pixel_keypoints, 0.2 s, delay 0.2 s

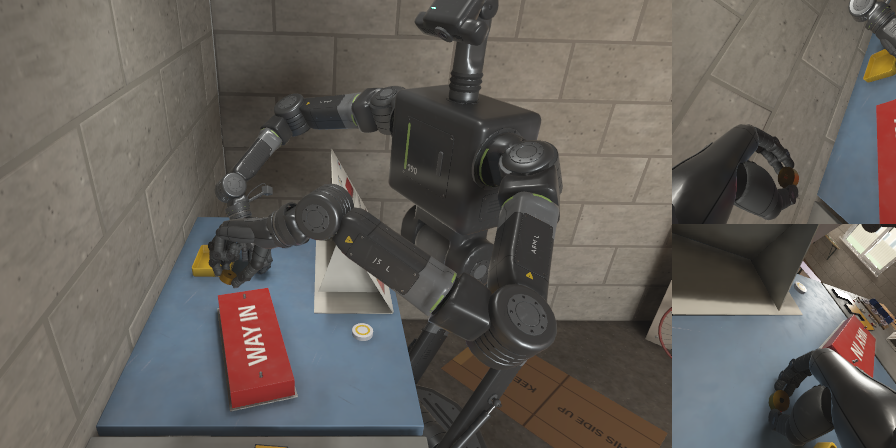R -210 112 1302, -3 87 49, 62 40 -68, 23, tips 16 28 124, 24 65 125, 6 66 125, -10 42 56, -22 42 51. L -178 84 804, -45 83 33, 77 55 -32, 18, tips 14 -29 124, 23 -62 125, 6 -63 124, -10 -43 56, -22 -42 51. Base. Camera 750, 3 -87 -49

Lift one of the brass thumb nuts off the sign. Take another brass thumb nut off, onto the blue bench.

R420504501415552510429571492t499483500i499517500m500516500r500499508l500497506 L422484500399579503389566497t501481494i498510497m500510496r500500500l501500501 B500500500
